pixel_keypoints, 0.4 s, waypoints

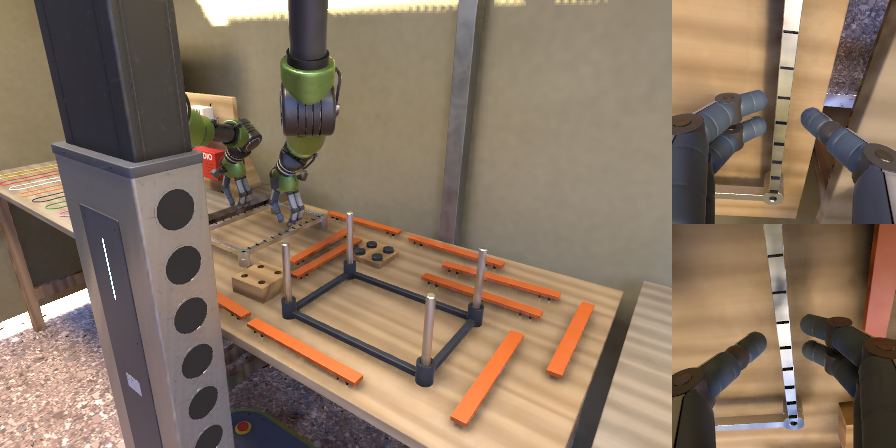R -144 -15 1288, 1 93 38, 78 23 -58, 27, tips 0 -22 145, 12 21 147, -12 21 147. L -317 -68 1415, 1 92 39, -79 -23 57, 26, tips 0 22 146, 12 -21 147, -12 -21 147. Base. Camera 557, -1 -92 -38

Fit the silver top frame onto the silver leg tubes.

R448433502445490501455494505t500501500i500500500m500500500 L397415502397467500404471504t500499500i500500500m500500500 B499502499
